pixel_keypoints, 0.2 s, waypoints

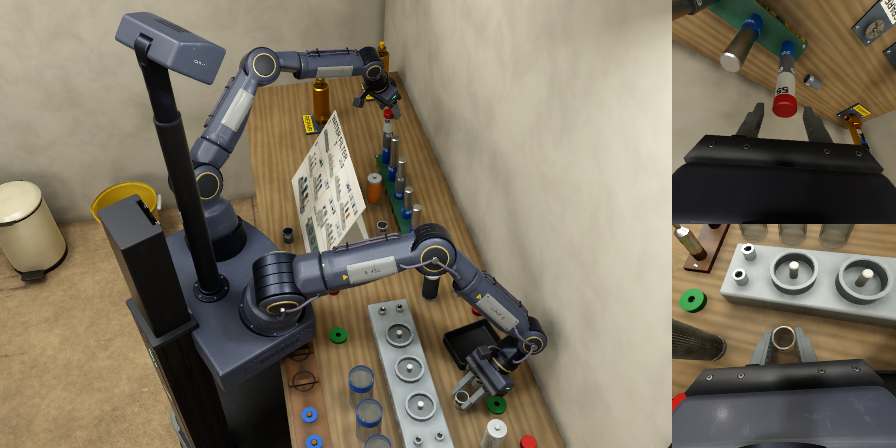R 300 412 1500, -60 72 34, -43 -65 62, 31. L 165 -349 1938, 33 43 84, -65 -55 53, 56. Base. Camera 1416, -2 -68 -73

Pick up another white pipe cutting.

R658691474625747481620737469 L539280488542310487557324490 B500500501
